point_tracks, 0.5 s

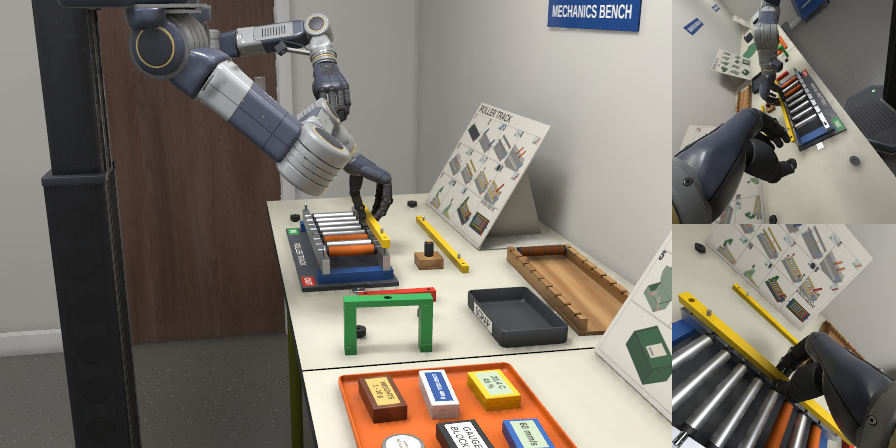R 72 -23 1589, 2 95 30, 95 -10 28, 9, tips 15 32 125, 20 57 126, 4 56 126, -13 52 122, -28 51 110. L -27 -246 1805, 2 96 27, -24 -26 94, 26, tips 15 -26 125, 21 -67 126, 4 -67 125, -13 -68 122, -27 -69 109. Base. Camera 511, -2 -96 -28
0: (369.0, 156.2, 1.553)
1: (362.6, 212.6, 1.585)
2: (375.6, 211.2, 1.594)
3: (0.015, 0.032, 0.125)
4: (0.020, 0.057, 0.126)
5: (0.004, 0.056, 0.126)
6: (-0.013, 0.052, 0.122)
7: (-0.028, 0.051, 0.110)
10: (322.9, 69.5, 1.772)
11: (321.8, 119.1, 1.826)
12: (326.1, 121.6, 1.784)
13: (0.015, -0.026, 0.125)
14: (0.021, -0.067, 0.126)
15: (0.004, -0.067, 0.125)
16: (-0.013, -0.068, 0.122)
17: (-0.027, -0.069, 0.109)
base: (0.000, 0.000, 0.000)

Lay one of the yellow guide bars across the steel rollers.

0: (369.3, 157.9, 1.554)
1: (364.9, 214.0, 1.588)
2: (373.8, 213.0, 1.593)
3: (0.015, 0.051, 0.119)
4: (0.020, 0.043, 0.121)
5: (0.004, 0.054, 0.125)
6: (-0.012, 0.047, 0.120)
10: (322.8, 69.4, 1.772)
11: (321.7, 119.0, 1.826)
12: (326.0, 121.6, 1.783)
